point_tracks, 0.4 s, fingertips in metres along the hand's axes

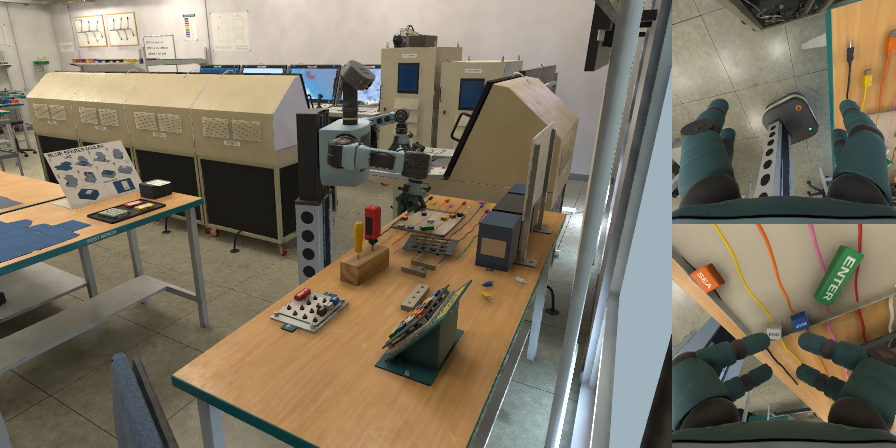R 304 -45 1934, -17 96 23, 53 29 -80, 24, tips 19 -20 109, 19 20 109, -19 20 109, -19 -20 109. L 327 -327 2332, 1 94 35, 71 24 -67, 112, tips 19 66 131, 19 -66 131, -19 -66 131, -19 66 131. Base. Camera 703, -1 -94 -35
0: (413.4, 184.5, 1.906)
1: (403.9, 211.0, 1.951)
2: (410.7, 213.8, 1.916)
3 thumb: (0.019, -0.020, 0.109)
4 index: (0.019, 0.020, 0.109)
5 middle: (-0.019, 0.020, 0.109)
6 ring: (-0.019, -0.020, 0.109)
10: (400.3, 134.8, 2.290)
11: (410.0, 160.5, 2.288)
12: (389.2, 156.6, 2.376)
13 thumb: (0.019, 0.066, 0.131)
14 index: (0.019, -0.066, 0.131)
15 middle: (-0.019, -0.066, 0.131)
16 ring: (-0.019, 0.066, 0.131)
base: (0.000, 0.000, 0.000)

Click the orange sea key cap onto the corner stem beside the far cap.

0: (406.2, 182.9, 1.996)
1: (398.2, 209.2, 2.030)
2: (406.9, 211.0, 2.006)
10: (400.2, 134.8, 2.290)
11: (409.9, 160.5, 2.288)
12: (389.2, 156.7, 2.376)
